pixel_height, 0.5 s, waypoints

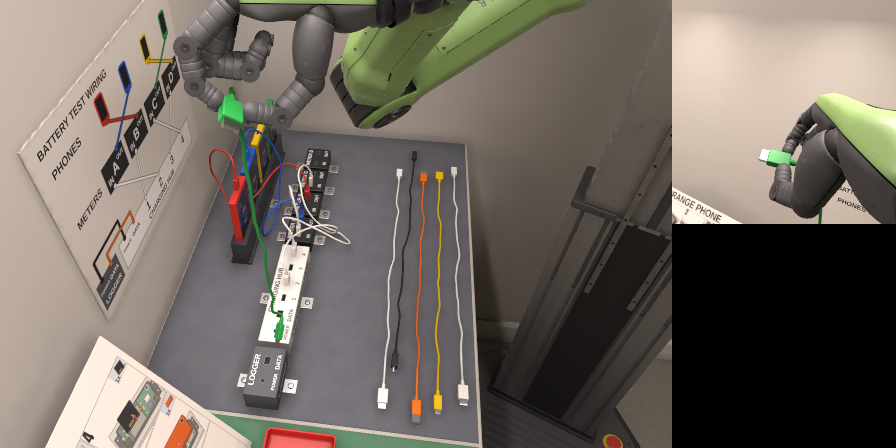R -80 238 329, -46 74 -48, -85 -52 0, 3, tips 18 34 106, 19 59 109, 6 44 63, -10 42 56. Base. Camera 824, 0 73 69, 100 0 0

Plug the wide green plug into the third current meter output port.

R281161550513491492497t502517490i503482488m500500500r500499500 B500500500
